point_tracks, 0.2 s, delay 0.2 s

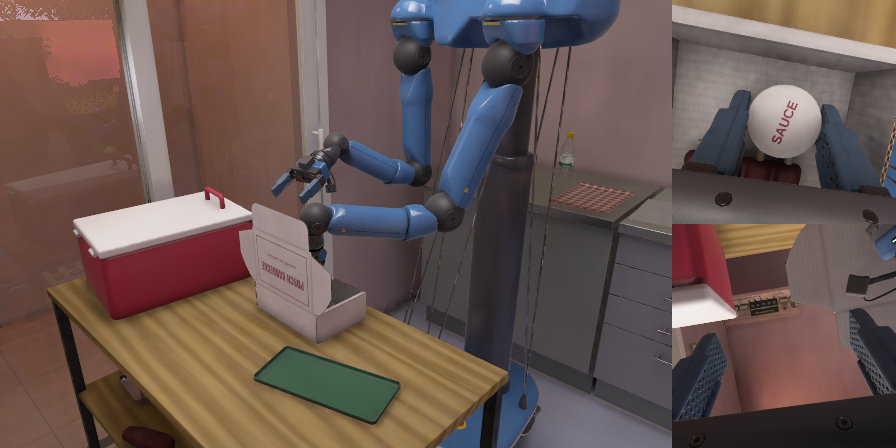R -125 -81 1412, -56 66 -50, 77 21 -60, 94. L -96 161 1332, -22 77 59, 73 -27 62, 50. Base. Camera 674, -2 -93 -36
0: (314.6, 166.0, 1.472)
1: (274.0, 189.4, 1.446)
2: (304.4, 196.8, 1.378)
10: (306.2, 251.1, 1.260)
11: (307.8, 281.3, 1.353)
12: (286.4, 290.7, 1.310)
base: (0.000, 0.000, 0.000)

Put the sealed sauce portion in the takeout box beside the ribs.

10: (306.5, 257.9, 1.267)
11: (309.2, 287.0, 1.363)
12: (285.1, 297.7, 1.313)
